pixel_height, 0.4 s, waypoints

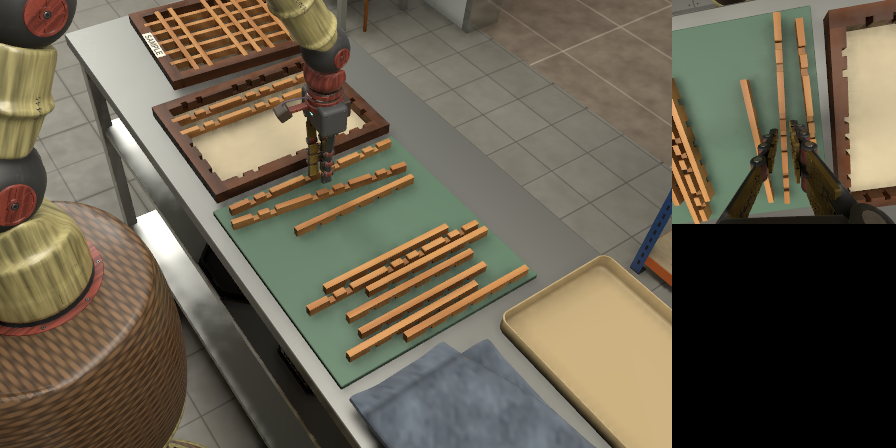R 4 966 1017, 0 100 0, -45 0 89, 18. Base. Camera 1056, 2 74 67, 100 -3 0

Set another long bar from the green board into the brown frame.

R322188037500500500500 B500500500
